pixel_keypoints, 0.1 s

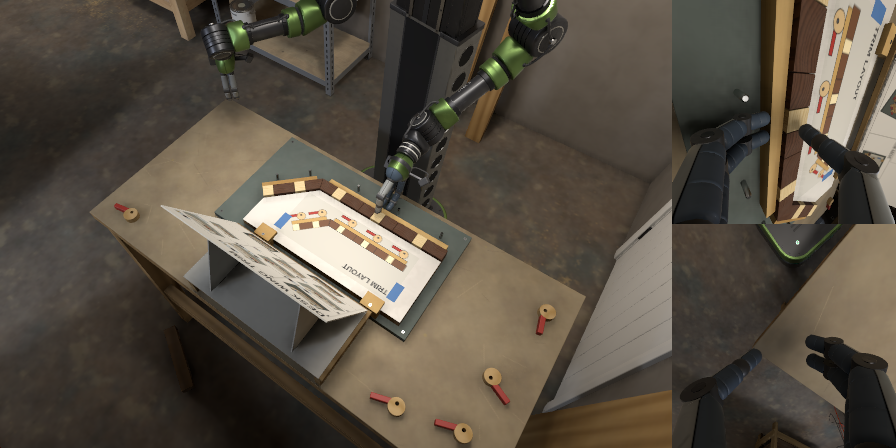R -330 -431 1459, 1 53 85, 17 83 -53, 48, tips 0 -33 146, 12 31 146, -12 32 146. L 127 -49 1245, -34 83 43, -48 24 -84, 31, tips 0 25 145, 12 -24 146, -12 -23 146. Base. Camera 1094, -1 -53 -85

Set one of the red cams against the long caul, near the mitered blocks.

R388250500396288498397306502t500500500i500500500m500500500 L564404479541468472551460487t500510500i500489500m500490500 B500500500
